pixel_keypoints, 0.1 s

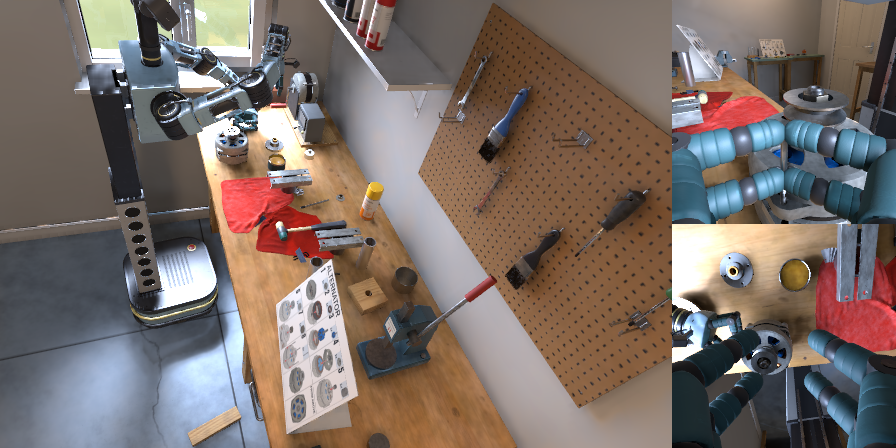R -250 -538 1663, -19 66 72, 23 75 -62, 34, tips 19 -25 131, 19 25 131, -19 24 131, -19 -25 131. L -419 -434 1877, -13 71 -69, -97 -22 -4, 0, tips 19 7 108, 19 -7 108, -19 -6 108, -19 6 108. Base. Camera 1281, 19 -66 -72

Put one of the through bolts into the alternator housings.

R440256500436292502438305498t500500500i500501500m500500500r500500500 L414336503t500493494i500511491m500510491r500490491 B500500500
